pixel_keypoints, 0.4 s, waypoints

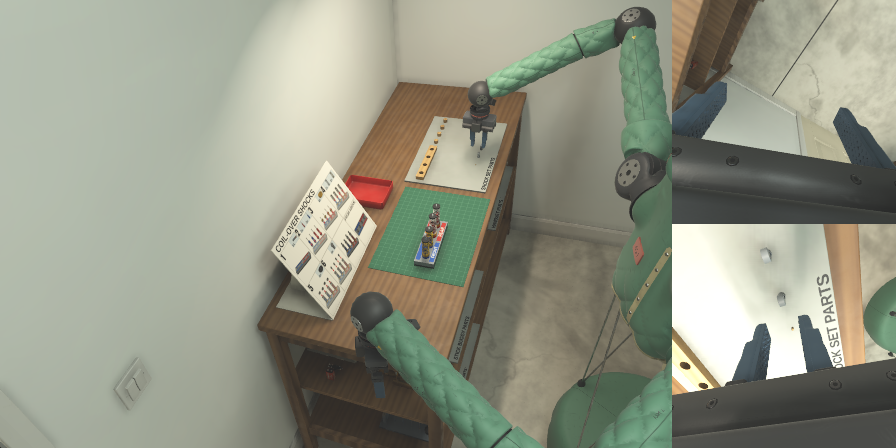R 527 -299 2180, 12 73 67, 89 22 -40, 30. L 100 335 1348, 13 73 67, -3 68 -73, 110. Base. Camera 1395, -12 -73 -67

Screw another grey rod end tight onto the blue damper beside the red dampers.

R643342512635382511648384512 L538669500543754500541681500 B500500500
